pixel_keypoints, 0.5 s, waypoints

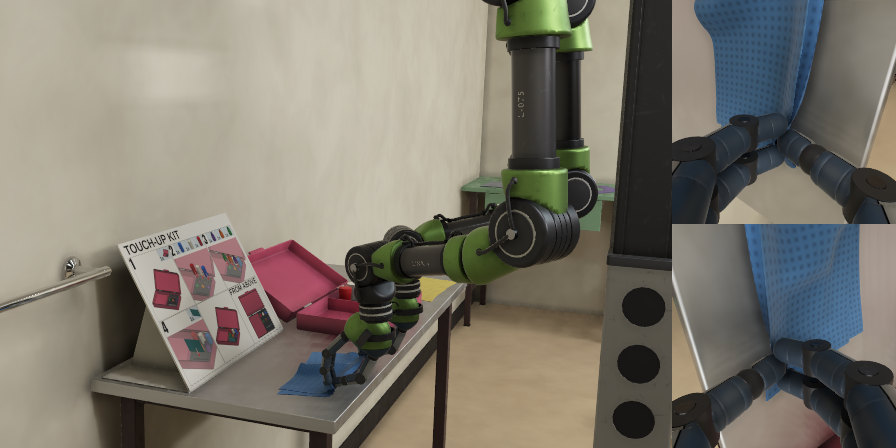R 63 257 1674, -55 76 34, -76 -63 18, 0, tips 0 -8 145, 12 2 145, -12 1 146. L -2 285 1503, -54 77 34, 76 62 -19, 0, tips 0 5 145, 12 -7 146, -12 -6 146. Base. Camera 1418, 2 -99 -17

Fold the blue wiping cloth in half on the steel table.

R566623499536691499529682499t500522487i500484491m500483490 L537660498505737498497726498t500477486i500518490m500518491 B500500500
